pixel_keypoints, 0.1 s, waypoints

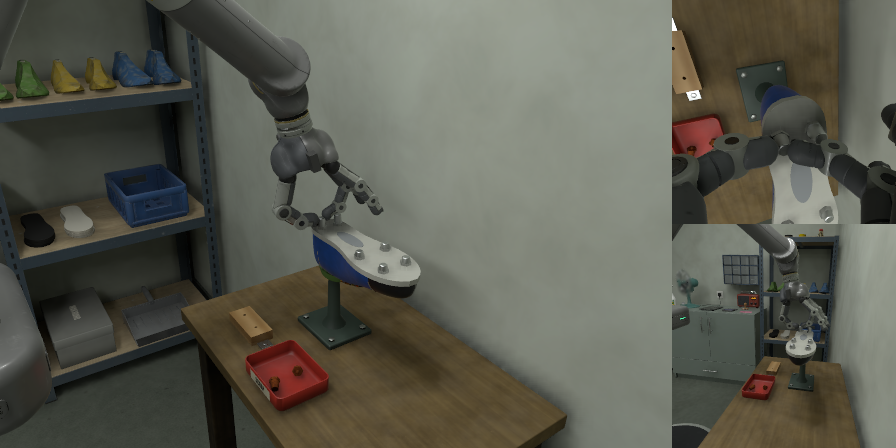R -26 -8 1011, 23 84 49, 89 -38 24, 7, tips 0 -17 158, 30 95 176, 0 13 160, -30 97 175. Camera 644, 0 -91 -41

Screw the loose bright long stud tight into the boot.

R468399521480495506489493491t500518487i500500500m500473482r500498501
